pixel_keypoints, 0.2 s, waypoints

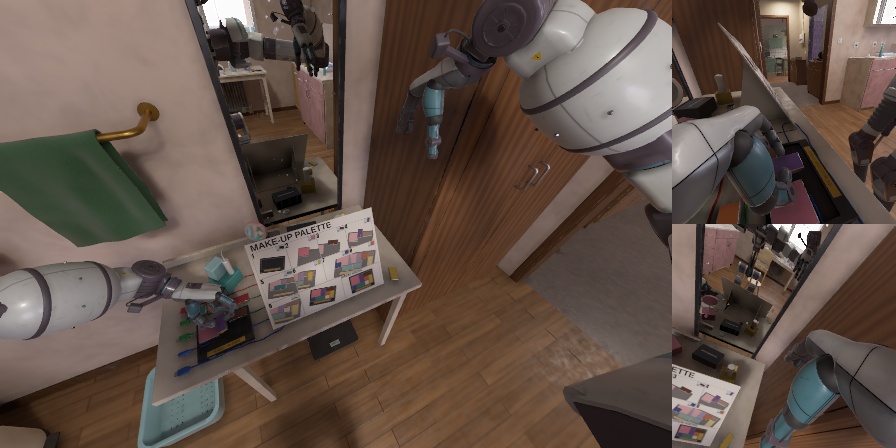R 192 -206 531, 0 71 70, -22 -68 70, 119, tips 21 -14 152, 30 130 154, 6 130 155. L -362 310 713, 34 89 31, -89 41 -19, 11, tips 25 -34 134, 27 -78 136, 8 -55 79. Base. Camera 760, 0 -71 -70

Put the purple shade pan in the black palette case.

R595281501 L366599502383646503389641500t501489495i502511495m500500500 B500500500
